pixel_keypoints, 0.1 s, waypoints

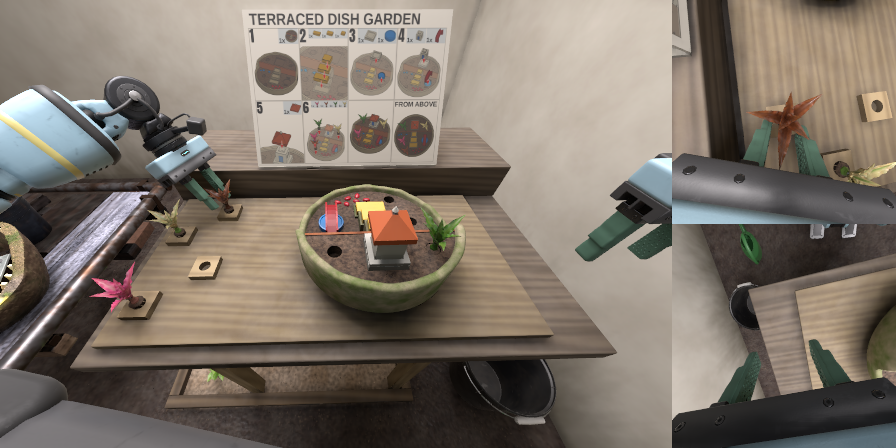R 367 33 292, 2 69 72, -100 4 -1, 62. L -263 -56 499, 44 73 52, -33 68 -66, 30. Base. Head 9 46. Camera 380, 0 -69 -72

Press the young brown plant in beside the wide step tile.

R880416496810534499749537495 L338388497373470498389450498 B500500500 E500498
